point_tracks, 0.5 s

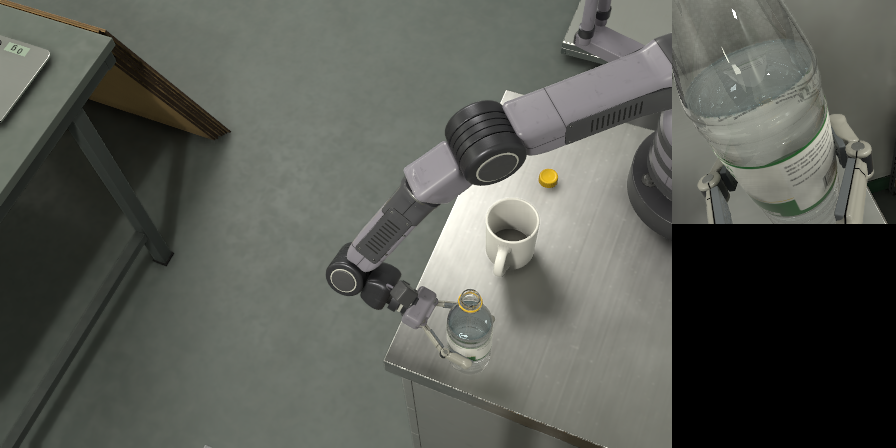R 194 162 1221, 86 49 -11, -50 79 -36, 59. Camera 1230, -12 -49 -86
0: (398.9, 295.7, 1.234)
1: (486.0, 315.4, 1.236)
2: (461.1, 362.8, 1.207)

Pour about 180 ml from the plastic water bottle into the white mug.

0: (397.3, 286.5, 1.218)
1: (484.6, 308.3, 1.218)
2: (461.4, 352.5, 1.192)
